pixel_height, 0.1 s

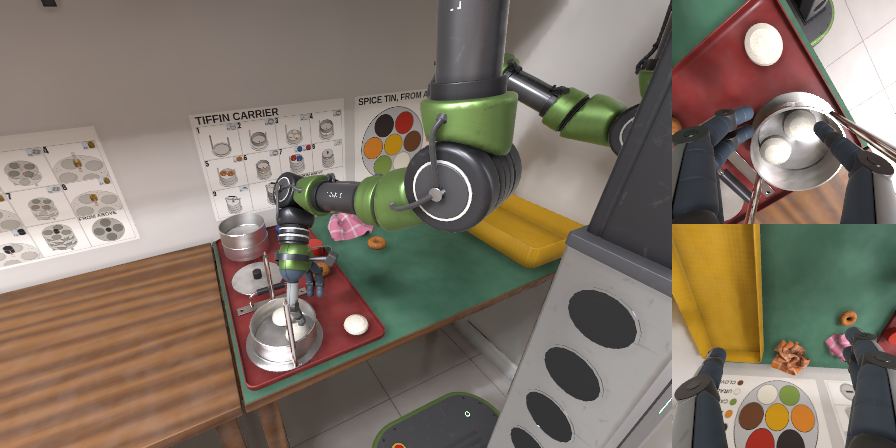R 354 266 858, -7 98 16, -84 3 -55, 126, tips 0 -75 146, 12 74 147, -12 74 147. L -78 478 491, 13 99 -6, -28 -2 -96, 66, tips 0 42 146, 12 -41 146, -12 -41 147. Base. Camera 570, -2 50 87, 100 4 0

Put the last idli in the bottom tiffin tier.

R466147303 L326300090505503509501t500500500i500500500m500500500
